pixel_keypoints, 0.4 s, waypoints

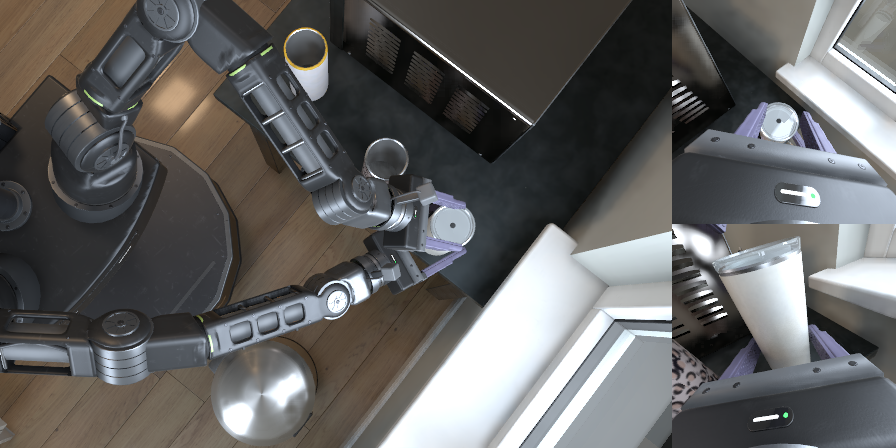R 197 12 1419, 82 -42 40, 49 87 -9, 82. L 191 3 1271, 70 15 70, -10 99 -12, 57. Camera 1507, 0 -11 -99

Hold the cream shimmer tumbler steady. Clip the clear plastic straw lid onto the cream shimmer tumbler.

R531572488568484489602572488 L550475468597546468603443472
